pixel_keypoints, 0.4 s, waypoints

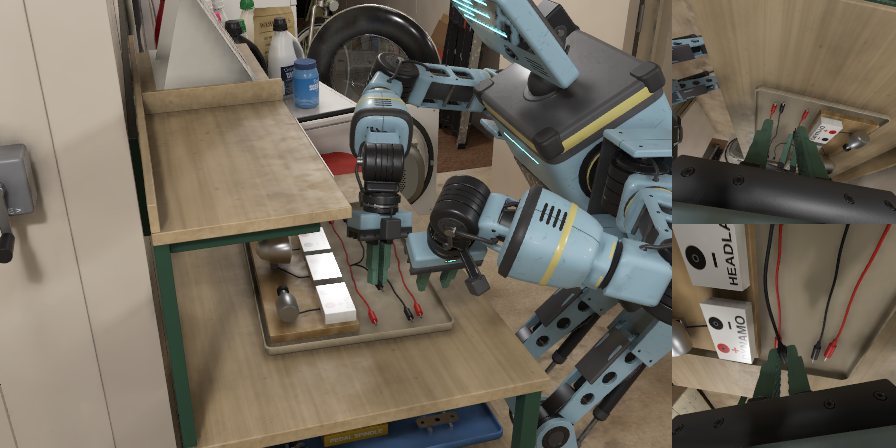R 75 96 1415, -4 98 17, 86 -5 50, 10. L 155 91 1241, -8 54 84, -98 11 -16, 28. Base. Camera 814, -2 -89 -46

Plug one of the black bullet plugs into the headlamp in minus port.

R549463498527554507533553508 L610525500 B500500500
